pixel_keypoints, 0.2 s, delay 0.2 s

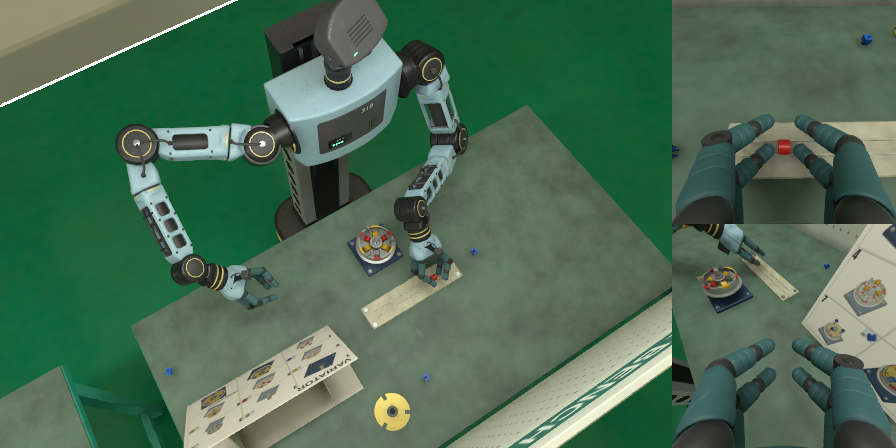R -171 173 1369, 77 30 56, -7 92 -39, 17, tips 19 -17 131, 19 16 131, -19 17 131, -19 -17 131. L 276 146 1483, 37 84 40, -87 47 -18, 20, tips 18 19 131, 19 -18 131, -19 -18 131, -19 19 131. Base. Camera 1463, -2 -39 -92

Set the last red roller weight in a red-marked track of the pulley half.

R391582500433587501432611499t500500500i500500500m500500500r500500500 L585524500593581501603573500t500495500i500504500m500505500r500495500 B500500500
